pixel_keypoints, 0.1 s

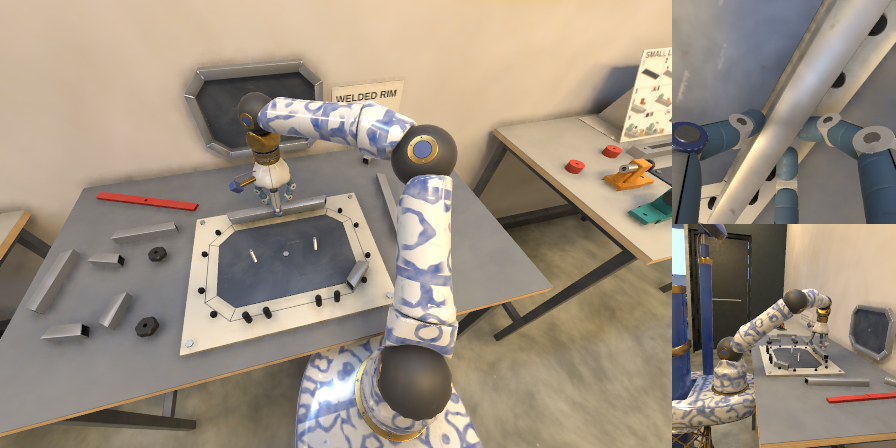R -155 -49 692, -1 66 75, -23 -73 64, 25, tips 0 -25 147, 15 11 144, -15 12 144. Base. Camera 562, 0 -64 -77

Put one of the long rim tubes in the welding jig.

R434419507442479513442468499t500510496i497495498m502494498 B500500500
